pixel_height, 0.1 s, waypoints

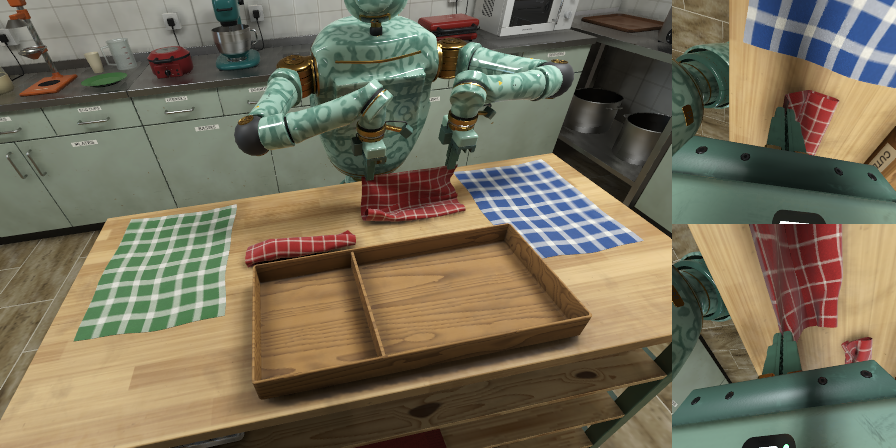R 59 499 809, -2 99 14, 18 14 -97, 2. L 285 504 853, -3 99 14, 17 14 -98, 2. Base. Camera 606, -4 63 77, 100 6 0

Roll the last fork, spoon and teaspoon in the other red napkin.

R373178117495500499498 L458167112505500501498 B500500500
